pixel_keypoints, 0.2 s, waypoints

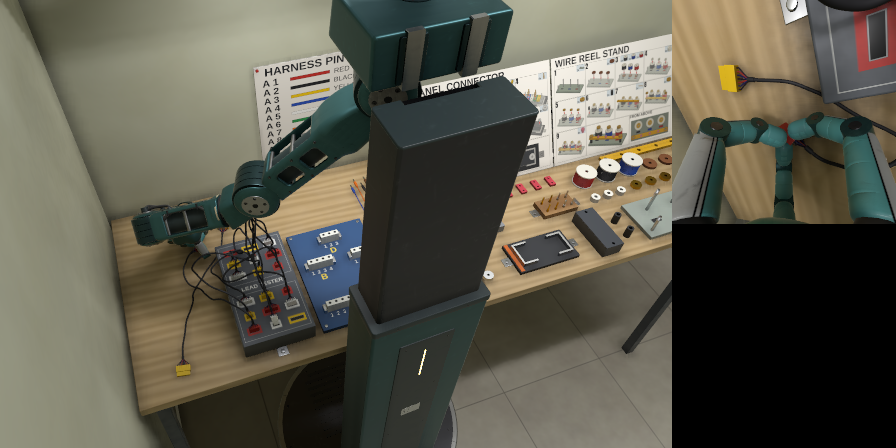R -337 49 1460, 8 43 90, -43 83 -36, 6, tips 0 -6 130, 12 7 137, -12 7 136. Base. Camera 1924, 2 -67 -75

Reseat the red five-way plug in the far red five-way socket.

R350489499366519497361528498t500500500i486492488m513493490
